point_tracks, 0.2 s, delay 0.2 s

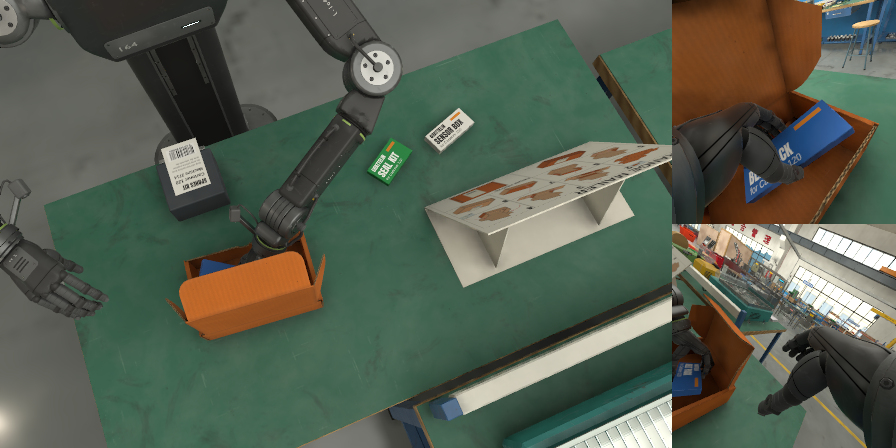R -384 92 836, 42 38 82, 66 49 -57, 74, tips 12 -4 105, 18 83 106, 3 83 106, -11 83 103, -23 82 89. L -193 111 1073, -45 23 86, 11 -94 31, 50, tips 11 -8 104, 18 -71 105, 3 -71 105, -11 -71 102, -23 -67 92. Base. Camera 1927, 0 -30 -95
0: (16.3, 256.9, 0.738)
1: (75.0, 266.3, 0.863)
2: (99.3, 300.2, 0.810)
3: (0.012, -0.004, 0.105)
4: (0.018, 0.083, 0.106)
5: (0.003, 0.083, 0.106)
6: (-0.011, 0.083, 0.103)
7: (-0.023, 0.082, 0.089)
10: (257.7, 269.4, 0.970)
11: (240.5, 261.9, 1.084)
12: (234.7, 296.4, 1.062)
13: (0.011, -0.008, 0.104)
14: (0.018, -0.071, 0.105)
15: (0.003, -0.071, 0.105)
16: (-0.011, -0.071, 0.102)
17: (-0.023, -0.067, 0.092)
base: (0.000, 0.000, 0.000)

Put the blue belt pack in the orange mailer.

0: (16.3, 256.8, 0.738)
1: (74.9, 266.3, 0.863)
2: (99.2, 300.1, 0.810)
5: (0.003, 0.082, 0.106)
6: (-0.010, 0.083, 0.103)
7: (-0.023, 0.083, 0.088)
10: (255.5, 267.7, 0.974)
11: (244.3, 267.7, 1.090)
12: (244.2, 295.0, 1.073)
13: (0.013, -0.033, 0.099)
14: (0.018, -0.056, 0.104)
15: (0.003, -0.064, 0.104)
16: (-0.010, -0.068, 0.101)
